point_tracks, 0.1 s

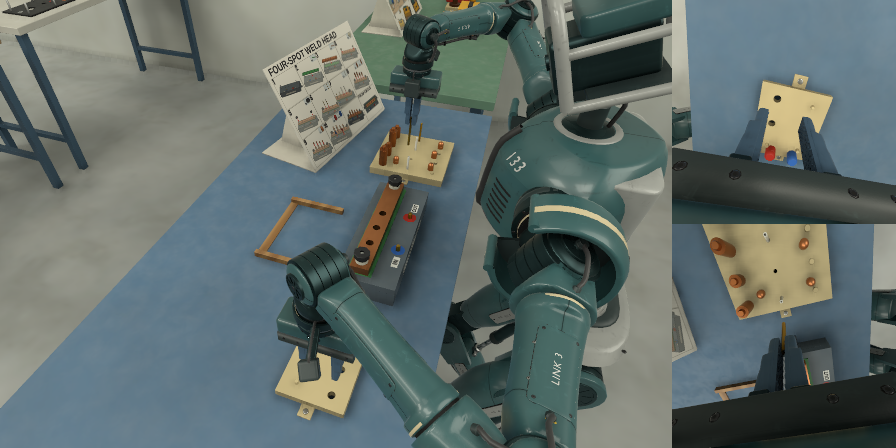R 185 -258 1096, 1 73 68, 94 23 -26, 5. L -21 215 675, 0 75 67, -94 -23 26, 35. Base. Camera 736, -1 -74 -68
0: (415.8, 70.7, 1.014)
1: (405.5, 117.0, 1.099)
2: (415.3, 118.7, 1.092)
10: (319.0, 317.3, 0.595)
11: (304.4, 359.6, 0.682)
12: (338.4, 370.8, 0.668)
base: (0.000, 0.000, 0.000)

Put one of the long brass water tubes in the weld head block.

0: (410.0, 81.1, 0.976)
1: (400.6, 128.6, 1.059)
2: (408.8, 130.1, 1.054)
10: (319.0, 317.5, 0.595)
11: (304.4, 359.7, 0.682)
12: (338.4, 371.0, 0.668)
